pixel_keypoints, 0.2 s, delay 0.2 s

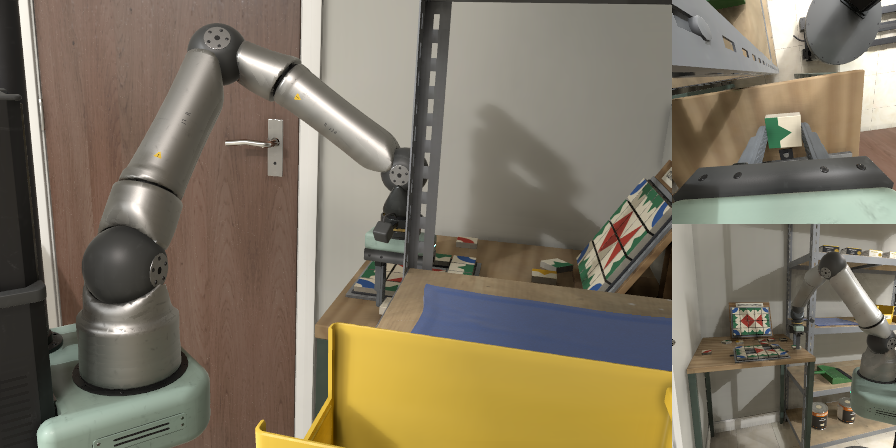R 104 131 1098, -3 96 26, -94 -12 32, 47. Base. Camera 443, 3 -96 -27

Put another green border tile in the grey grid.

R592480541603581542571575537 B500500500
